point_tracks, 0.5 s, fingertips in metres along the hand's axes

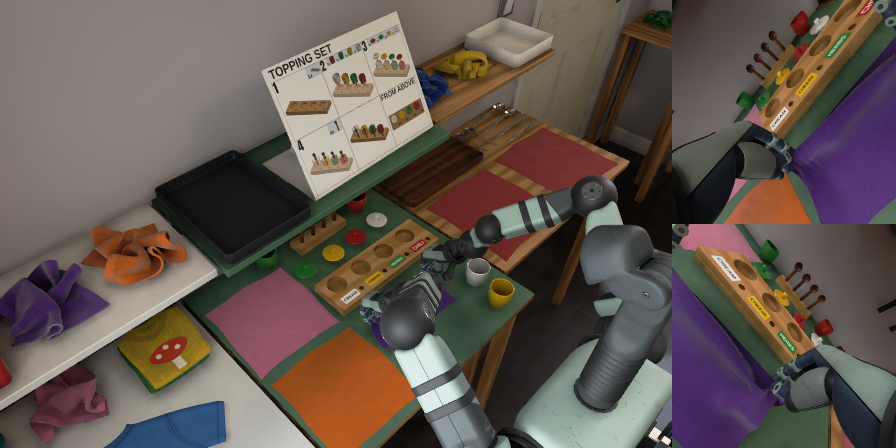R 252 134 1482, 1 73 68, -67 -50 55, 0, tips 14 37 102, 18 49 107, 3 48 105, -11 41 103. L 102 234 1378, 2 74 68, 68 49 -55, 0, tips 16 -48 99, 19 -53 107, 4 -39 102, -10 -40 102. Base. Camera 1165, -1 -73 -69
0: (434.4, 241.3, 1.400)
1: (432.4, 275.2, 1.476)
2: (426.6, 271.1, 1.487)
3 thumb: (0.014, 0.037, 0.102)
4 index: (0.018, 0.049, 0.107)
5 middle: (0.003, 0.048, 0.105)
6 ring: (-0.011, 0.041, 0.103)
10: (377.9, 285.2, 1.296)
11: (379.0, 319.4, 1.372)
12: (373.2, 314.7, 1.383)
13 thumb: (0.016, -0.048, 0.099)
14 index: (0.019, -0.053, 0.107)
15 middle: (0.004, -0.039, 0.102)
16 ring: (-0.010, -0.040, 0.102)
base: (0.000, 0.000, 0.000)

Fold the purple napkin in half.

0: (427.1, 243.4, 1.428)
1: (425.4, 276.6, 1.505)
2: (419.8, 272.5, 1.516)
3 thumb: (0.018, 0.064, 0.085)
4 index: (0.016, 0.023, 0.093)
5 middle: (0.004, 0.038, 0.100)
6 ring: (-0.011, 0.041, 0.102)
10: (370.8, 286.9, 1.325)
11: (372.3, 320.3, 1.401)
12: (366.6, 315.7, 1.411)
13 thumb: (0.018, -0.068, 0.085)
14 index: (0.016, -0.025, 0.094)
15 middle: (0.004, -0.036, 0.100)
